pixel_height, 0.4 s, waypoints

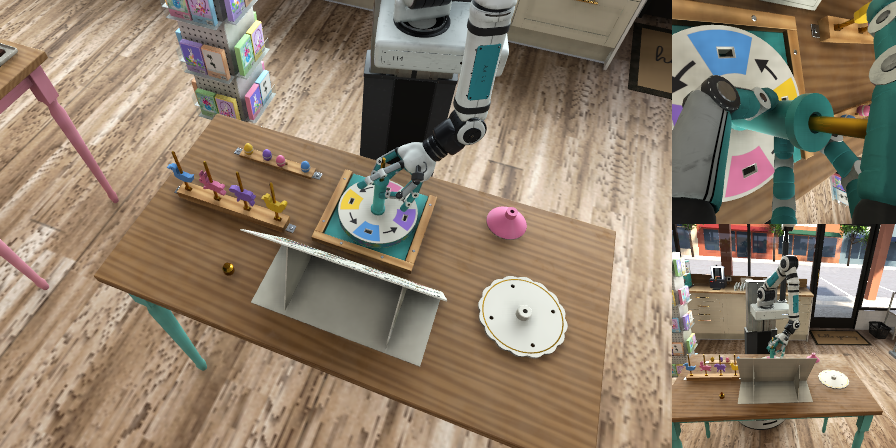R 106 936 730, -73 66 -18, -25 -1 97, 26, tips 0 -21 146, 89 -29 145, 12 16 146, -12 17 146, -89 -29 145. Base. Camera 1061, 0 83 55, 100 1 0

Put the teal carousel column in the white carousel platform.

R380186127500500500505t500497501i500500500m501502500r499501500l500500500
